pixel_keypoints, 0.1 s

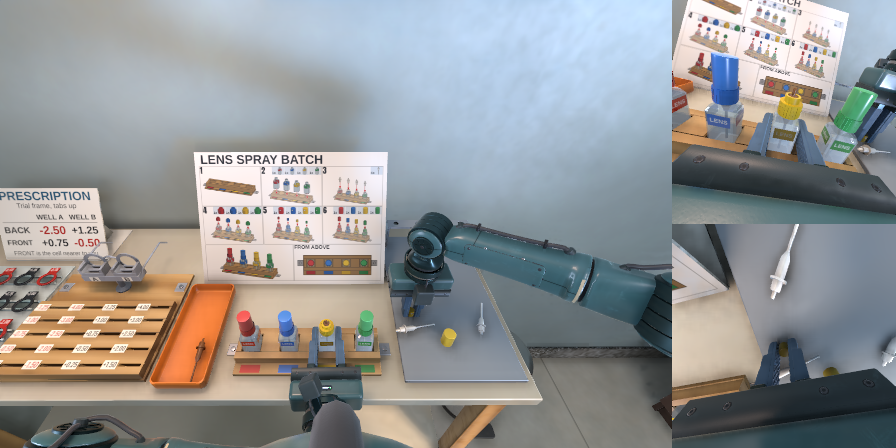R 157 180 624, 0 78 63, 100 -1 1, 13. L -17 205 550, -2 -58 81, 100 -1 1, 31. Base. Head 0 40. Camera 1361, 0 -76 -64

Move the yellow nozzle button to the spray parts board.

R584569500563626500584626500 L489768500501663500479664500 B500500500 E499500
